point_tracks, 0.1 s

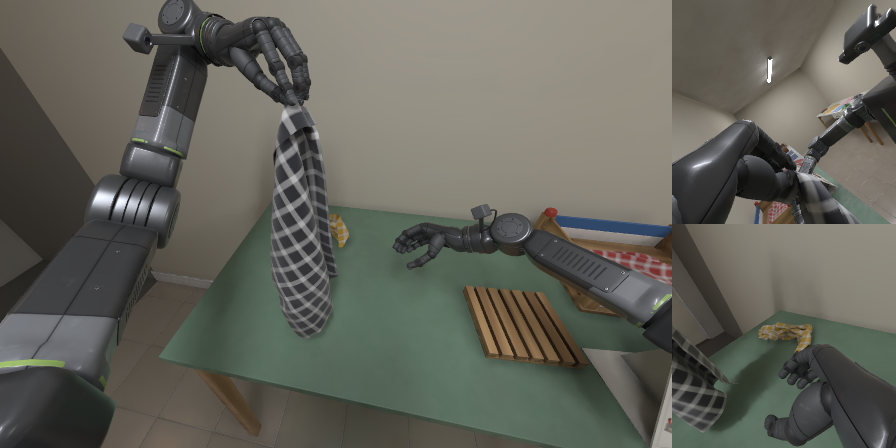R 170 76 605, -74 63 23, -28 -59 76, 50, tips 15 14 124, 21 79 126, 4 79 125, -12 80 121, -28 81 109. L -64 -179 348, 58 80 17, -62 30 73, 0, tips 16 -42 124, 22 -51 126, 3 -46 126, -12 -47 121, -27 -48 109. Base. Head 12 38. Camera 636, 0 -79 -62
0: (445.2, 222.9, 0.578)
1: (411.4, 264.1, 0.579)
2: (397.5, 244.5, 0.632)
3: (0.015, 0.014, 0.124)
4: (0.021, 0.079, 0.126)
5: (0.004, 0.079, 0.125)
6: (-0.012, 0.080, 0.121)
7: (-0.028, 0.081, 0.109)
10: (234.9, 16.1, 0.328)
11: (286.5, 100.6, 0.355)
12: (293.4, 91.1, 0.341)
13: (0.016, -0.042, 0.124)
14: (0.022, -0.051, 0.126)
15: (0.003, -0.046, 0.126)
16: (-0.012, -0.047, 0.121)
17: (-0.027, -0.048, 0.109)
base: (0.000, 0.000, 0.000)
head: (0.208, 0.664)

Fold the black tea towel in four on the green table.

0: (443.9, 223.3, 0.579)
1: (410.0, 264.4, 0.580)
2: (396.3, 244.8, 0.632)
3: (0.015, 0.015, 0.124)
7: (-0.028, 0.082, 0.109)
10: (234.8, 16.0, 0.328)
11: (286.3, 100.6, 0.355)
12: (293.4, 90.9, 0.340)
13: (0.016, -0.053, 0.119)
14: (0.020, -0.039, 0.121)
15: (0.004, -0.042, 0.124)
16: (-0.012, -0.048, 0.122)
17: (-0.027, -0.049, 0.109)
